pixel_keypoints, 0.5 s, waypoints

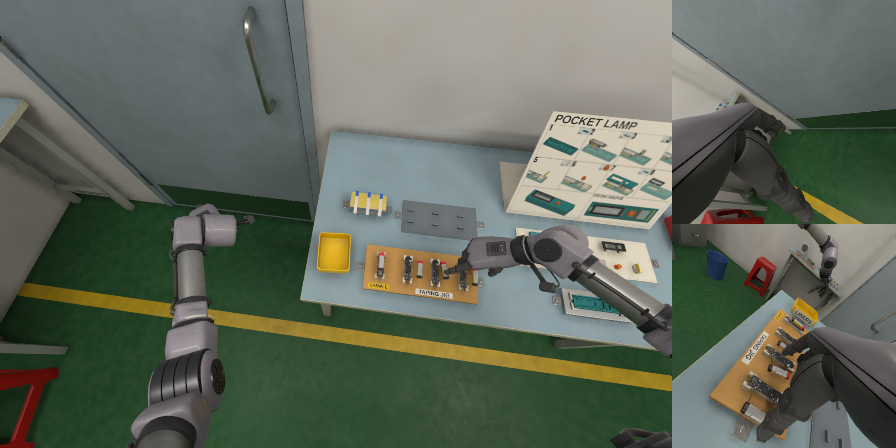R 347 121 776, 0 42 91, -99 -13 5, 67, tips 15 -9 124, 26 104 125, 5 43 76, -11 41 65, -27 37 58. L -356 13 886, -20 44 88, 60 76 -24, 96, tips 15 12 123, 26 -105 124, 5 -106 125, -16 -106 122, -40 -102 103. Base. Camera 1644, 0 -42 -91

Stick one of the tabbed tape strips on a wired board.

R644537511638562510609558509t500510500i499489501m500501498r500499501l500500500 L373476500 B500500500
